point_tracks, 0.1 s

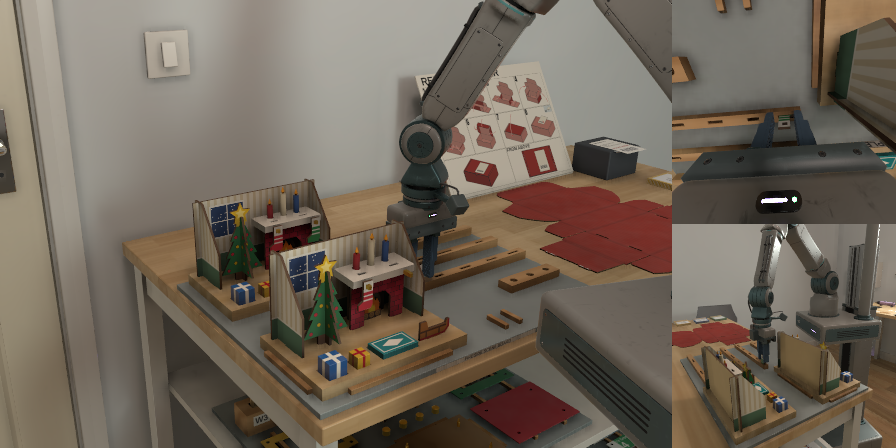R 136 80 1199, -1 93 36, -82 20 -53, 28. Camera 549, 1 -93 -36
0: (421.7, 202.5, 1.156)
1: (429.0, 268.1, 1.212)
2: (406.8, 274.8, 1.186)

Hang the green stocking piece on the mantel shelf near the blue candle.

0: (421.6, 202.6, 1.156)
1: (424.8, 269.4, 1.207)
2: (411.0, 273.6, 1.191)
